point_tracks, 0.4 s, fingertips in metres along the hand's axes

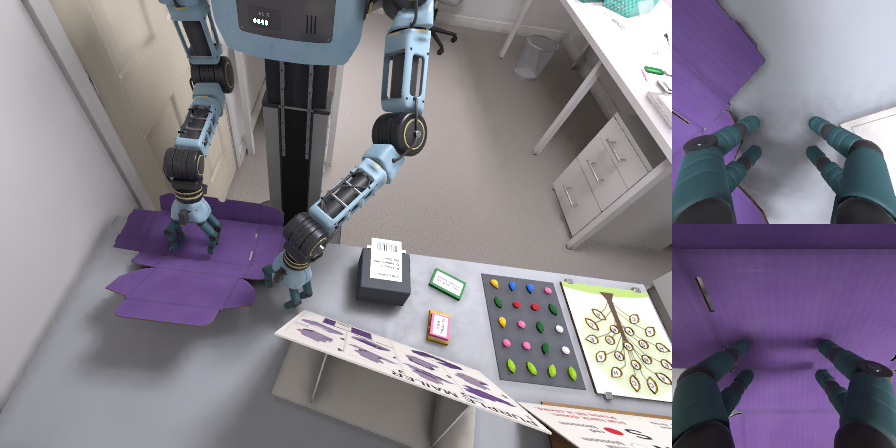R -355 47 885, -12 81 58, 99 13 4, 70, tips 19 -43 131, 19 43 131, -19 43 131, -19 -43 131. L -122 156 829, -29 61 74, 68 67 -29, 50, tips 18 33 131, 19 -33 131, -19 -33 131, -19 33 131. Base. Camera 1582, 10 -58 -81
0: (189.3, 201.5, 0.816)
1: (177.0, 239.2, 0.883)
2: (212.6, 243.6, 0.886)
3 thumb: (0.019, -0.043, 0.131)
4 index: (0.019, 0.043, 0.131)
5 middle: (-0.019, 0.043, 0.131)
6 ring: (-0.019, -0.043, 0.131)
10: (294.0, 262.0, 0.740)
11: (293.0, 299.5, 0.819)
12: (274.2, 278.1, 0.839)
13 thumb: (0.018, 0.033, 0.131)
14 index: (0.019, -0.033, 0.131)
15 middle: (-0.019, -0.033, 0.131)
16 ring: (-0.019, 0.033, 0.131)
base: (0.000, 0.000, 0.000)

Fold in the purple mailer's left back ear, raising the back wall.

0: (189.9, 203.7, 0.822)
1: (180.3, 241.4, 0.889)
2: (209.8, 245.2, 0.891)
3 thumb: (0.019, -0.039, 0.131)
4 index: (0.019, 0.039, 0.132)
5 middle: (-0.019, 0.044, 0.131)
10: (284.6, 257.4, 0.753)
11: (288.6, 292.6, 0.837)
12: (268.8, 273.0, 0.855)
16 ring: (-0.019, 0.034, 0.131)
